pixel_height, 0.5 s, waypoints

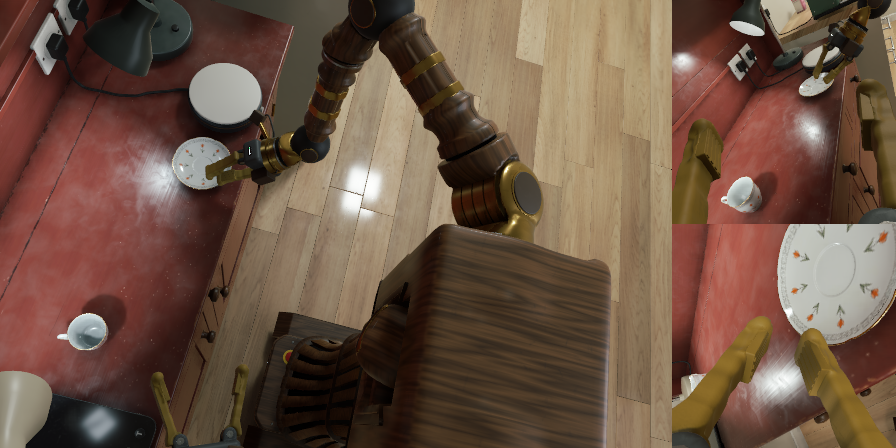R -68 975 451, -81 57 -10, 57 82 7, 20. L -54 781 49, -15 10 98, 97 22 12, 100. Camera 1037, 16 93 34, 99 -17 0

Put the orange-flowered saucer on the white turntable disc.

R231162063 L200377256500500500500
